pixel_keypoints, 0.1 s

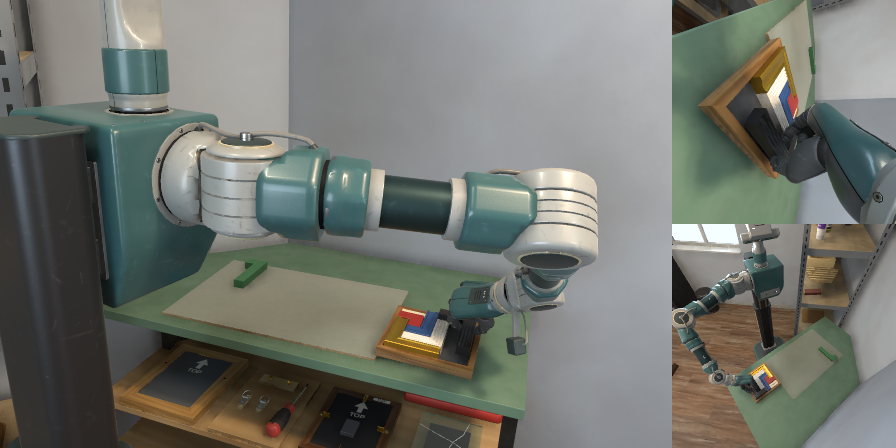R 260 203 1070, 16 55 82, -94 -17 30, 11, tips 16 28 124, 16 63 126, 7 45 62, -10 43 55, -22 42 50. Base. Camera 1428, 3 -94 -33

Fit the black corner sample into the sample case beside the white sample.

R631618503634659504624655501t502516495i502484495m500500500r500500500l500500500 B500500500
